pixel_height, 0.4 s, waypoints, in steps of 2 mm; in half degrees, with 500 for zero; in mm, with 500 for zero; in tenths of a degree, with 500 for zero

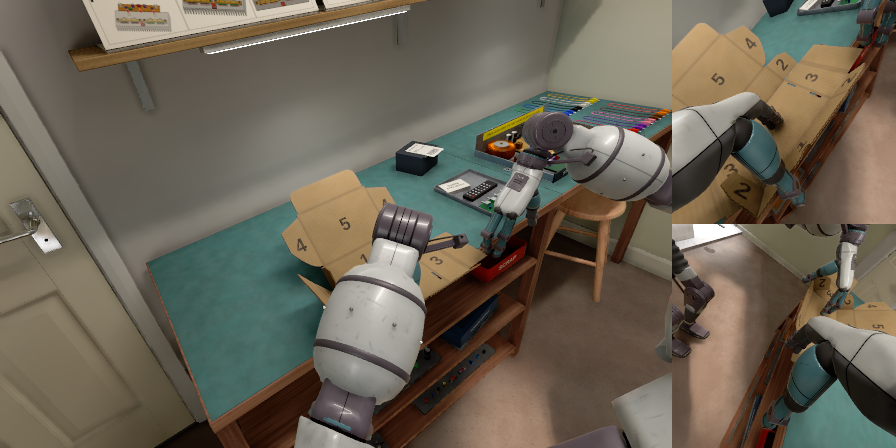R 372 578 731, 11 99 8, -83 13 -54, 119, tips 22 -13 152, 30 130 154, 6 130 155. L 77 596 563, 3 98 -17, 14 -18 -97, 119, tips 21 14 152, 30 -130 153, 6 -129 154. Base. Camera 1431, -6 56 83, 99 11 0

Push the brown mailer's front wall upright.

R518235425499499498500t500500500i500499500m500500500 L402303413499500499500t500499501i500501500m500499501 B500500500
